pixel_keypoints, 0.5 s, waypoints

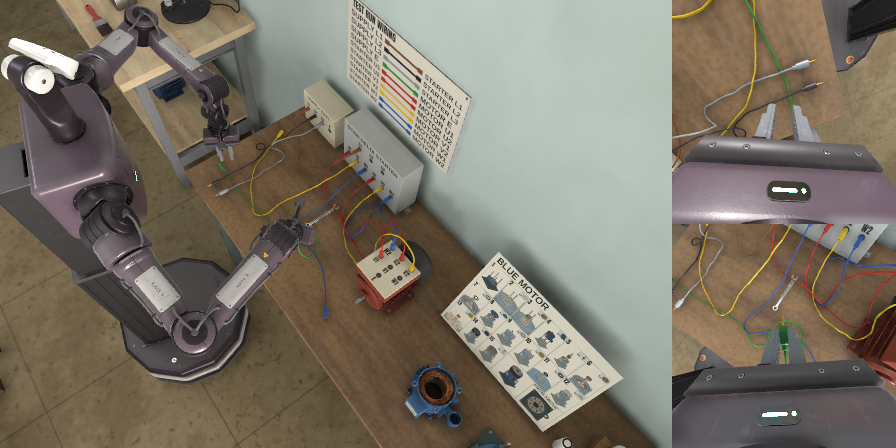R -99 13 1498, 16 -7 99, 96 24 -13, 11. L -371 -229 1726, -1 56 83, -99 11 -8, 23. Base. Camera 1520, 0 -49 -87

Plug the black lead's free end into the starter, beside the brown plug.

R456510500463504499469506500 L382367508374403503385412498 B500500500
